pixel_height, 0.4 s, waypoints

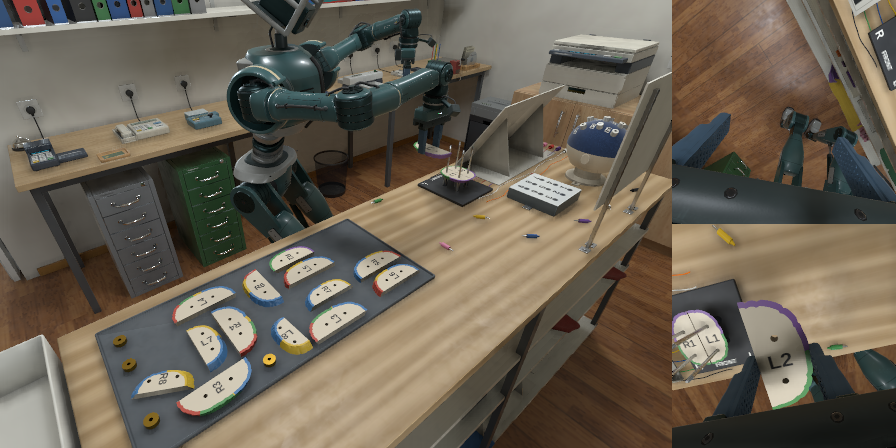R 268 445 1068, 0 100 0, -79 0 -61, 53. L 254 357 1482, 0 100 0, -12 0 -99, 110. Base. Camera 642, -1 56 83, 100 2 0

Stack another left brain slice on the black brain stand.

R428146197500500500490 L405081284500500500500 B535545499
